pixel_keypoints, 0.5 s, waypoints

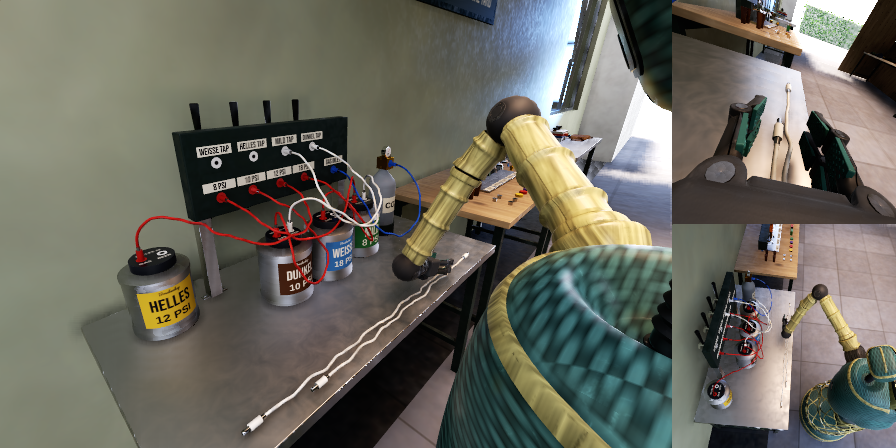R 372 137 1163, 68 3 73, 70 28 -66, 56. Base. Camera 638, 0 -92 -39

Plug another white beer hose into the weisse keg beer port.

R589564512599556504609563525
